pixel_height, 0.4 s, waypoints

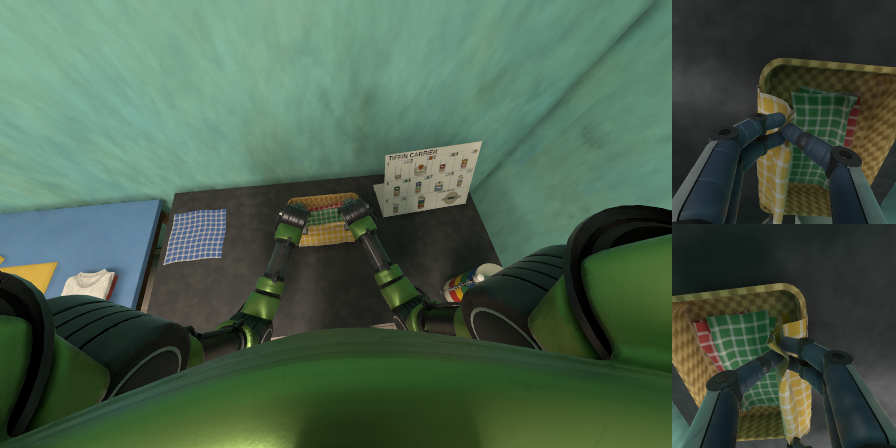R 53 844 406, 0 100 0, 10 0 -100, 0, tips 0 -8 143, 12 4 145, -12 4 145. L -136 845 387, 0 100 -1, -10 1 100, 0, tips 0 7 142, 12 -7 144, -12 -5 144. Base. Camera 962, 0 90 43, 100 0 0

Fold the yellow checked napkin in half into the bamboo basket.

R346219090500500500500t500506498i500493497m500493497 L303222090500500500500t500496498i500504498m500503498 B500500500
